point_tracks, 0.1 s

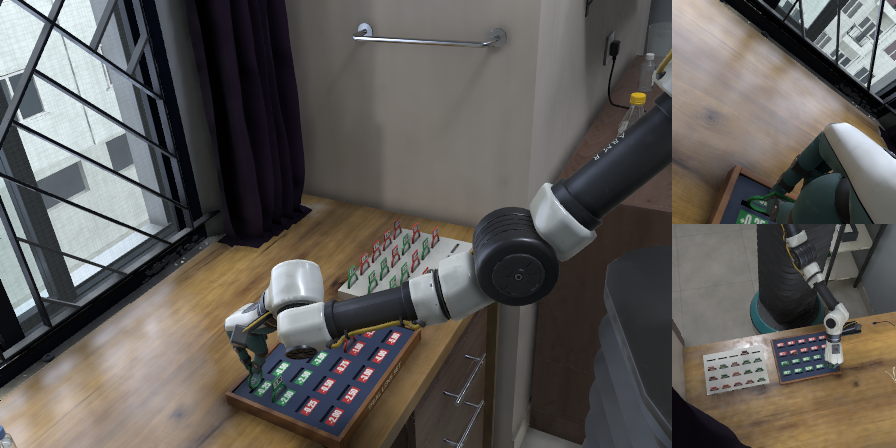R -141 233 1053, 3 85 53, -79 -30 53, 0, tips 15 36 124, 17 51 125, 6 44 67, -10 42 59, -22 41 54. Base. Camera 1531, -9 -86 -50
0: (242.3, 306.9, 0.989)
1: (254.7, 365.5, 1.047)
2: (246.1, 360.5, 1.058)
3: (0.015, 0.036, 0.124)
4: (0.017, 0.051, 0.125)
5: (0.006, 0.044, 0.067)
6: (-0.010, 0.042, 0.059)
7: (-0.022, 0.041, 0.054)
base: (0.000, 0.000, 0.000)

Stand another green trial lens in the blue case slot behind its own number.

0: (243.7, 312.1, 0.994)
1: (256.0, 370.2, 1.052)
2: (247.3, 365.1, 1.063)
3: (0.015, 0.041, 0.123)
4: (0.017, 0.045, 0.123)
6: (-0.010, 0.042, 0.058)
7: (-0.021, 0.041, 0.054)
